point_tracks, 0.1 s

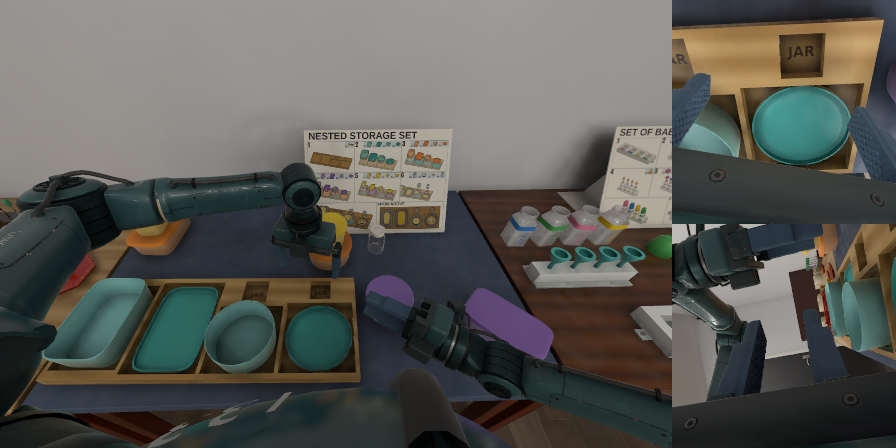R 65 143 479, -87 -35 35, -1 73 69, 31. L -59 91 590, 0 74 68, 97 17 -19, 110. Base. Head 15 43. Camera 594, 0 -73 -68
0: (440.0, 337.9, 0.437)
1: (373.2, 296.1, 0.462)
2: (370.1, 311.2, 0.497)
10: (303.2, 224.6, 0.509)
11: (336.6, 271.4, 0.577)
12: (280.1, 259.2, 0.602)
base: (0.000, 0.000, 0.000)
head: (0.258, 0.752)

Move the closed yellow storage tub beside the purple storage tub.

0: (440.1, 337.9, 0.437)
1: (373.4, 296.1, 0.462)
2: (370.2, 311.2, 0.497)
10: (313.7, 200.2, 0.538)
11: (344.2, 247.4, 0.607)
12: (290.0, 236.5, 0.632)
